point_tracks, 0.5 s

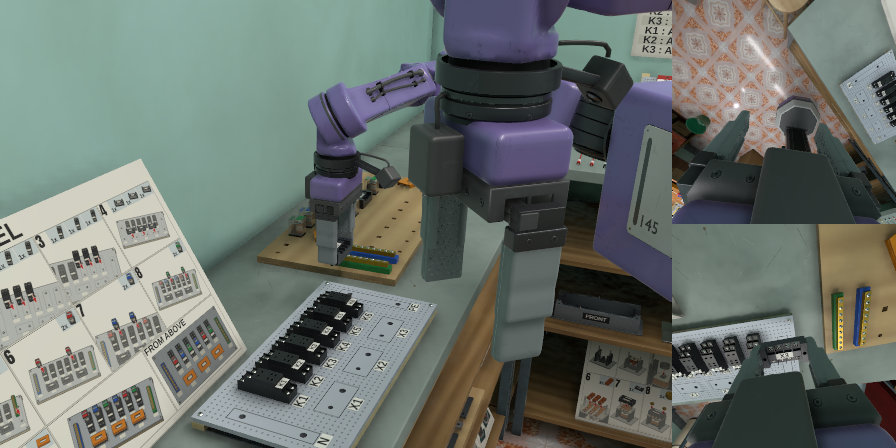R 0 35 1081, -1 92 39, 38 -36 85, 59. L 91 47 452, -1 92 39, -28 -37 88, 94. Camera 549, 1 -92 -39
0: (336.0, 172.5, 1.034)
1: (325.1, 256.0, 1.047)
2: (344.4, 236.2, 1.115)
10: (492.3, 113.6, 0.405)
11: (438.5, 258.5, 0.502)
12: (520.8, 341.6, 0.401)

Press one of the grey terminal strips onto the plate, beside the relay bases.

0: (383.2, 206.7, 0.939)
1: (371.3, 296.3, 0.957)
2: (388.4, 275.2, 1.016)
10: (492.5, 113.8, 0.405)
11: (438.4, 258.6, 0.502)
12: (520.9, 341.8, 0.401)
